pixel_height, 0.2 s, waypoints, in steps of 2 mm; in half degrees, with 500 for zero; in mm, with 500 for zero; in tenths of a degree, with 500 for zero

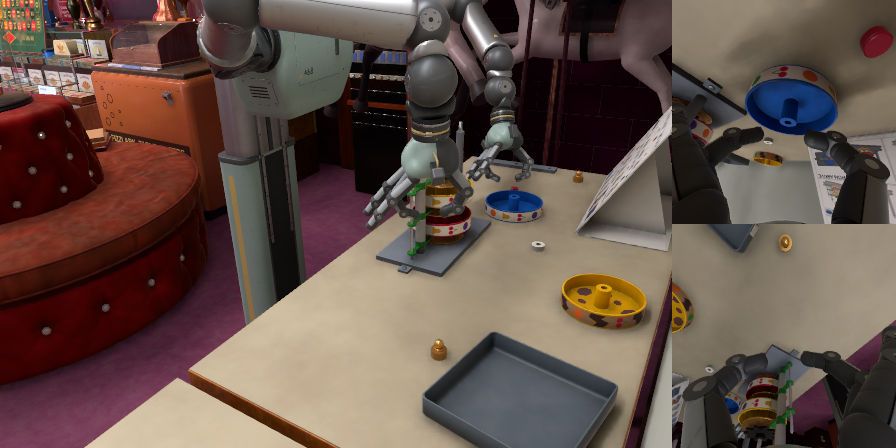R 135 394 833, 2 100 8, -100 2 -5, 34, tips 0 -26 129, 23 102 129, 0 25 130, -23 102 129. L 401 515 1272, 0 86 -51, 97 12 21, 42, tips 0 31 129, 23 -102 129, 0 -29 130, -23 -99 132. Base. Camera 1385, -3 43 90, 100 6 0

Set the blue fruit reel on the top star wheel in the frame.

R430229490493482502501t500500500i500500500m500500500r500500500 L507180435t500500500i500500500m500499500r500496496 B500500500
